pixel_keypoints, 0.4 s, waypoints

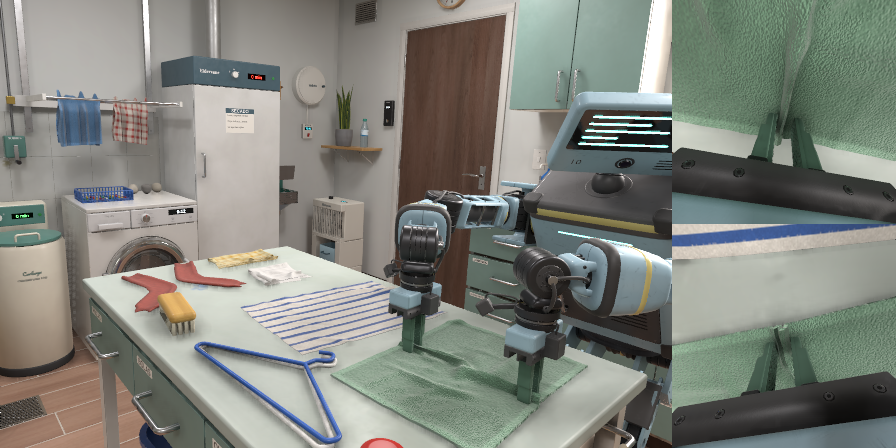R 155 242 977, -3 98 19, 72 -11 69, 19. L 322 281 809, -2 98 19, 72 -11 68, 19. Base. Camera 1300, 3 -98 -20

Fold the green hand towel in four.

R579597500570683504579678497 L696652502693749496686757505 B500500500
